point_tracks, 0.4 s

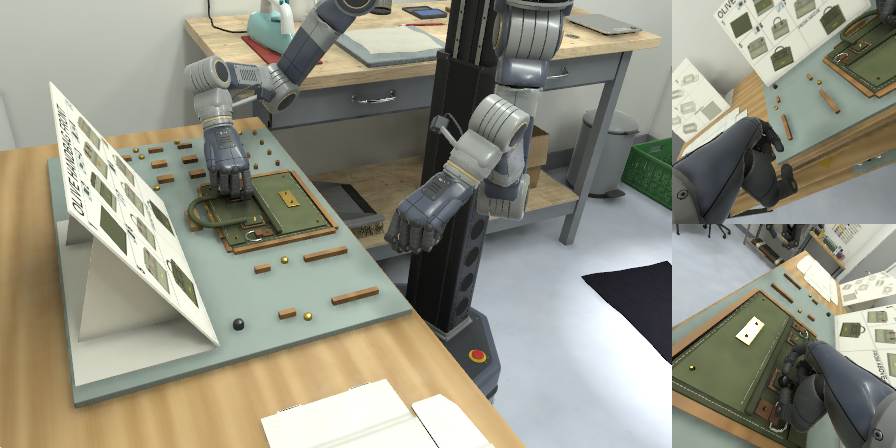R -195 -55 1199, -4 83 56, 40 52 -75, 8, tips 13 32 105, 22 64 107, 6 45 69, -10 42 62, -21 41 56. L 127 42 975, -4 83 55, 87 -24 43, 10, tips 18 -29 107, 17 -65 108, 7 -43 74, -10 -40 66, -21 -39 60. Base. Camera 640, 4 -84 -55
0: (233.0, 140.3, 1.133)
1: (234.4, 191.9, 1.210)
2: (238.3, 198.7, 1.189)
3: (0.013, 0.032, 0.105)
4: (0.022, 0.064, 0.107)
5: (0.006, 0.045, 0.069)
6: (-0.010, 0.042, 0.062)
7: (-0.021, 0.041, 0.056)
10: (422.8, 184.5, 0.909)
11: (421.1, 246.9, 0.982)
12: (405.9, 251.7, 0.969)
13: (0.018, -0.029, 0.107)
14: (0.017, -0.065, 0.108)
15: (0.007, -0.043, 0.074)
16: (-0.010, -0.040, 0.066)
17: (-0.021, -0.039, 0.060)
base: (0.000, 0.000, 0.000)

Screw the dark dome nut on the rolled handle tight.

0: (233.1, 140.4, 1.132)
1: (234.9, 192.9, 1.207)
2: (237.9, 197.9, 1.191)
3: (0.010, 0.040, 0.104)
4: (0.025, 0.053, 0.106)
6: (-0.010, 0.042, 0.061)
10: (422.8, 184.4, 0.909)
11: (421.3, 246.8, 0.982)
12: (405.8, 251.7, 0.969)
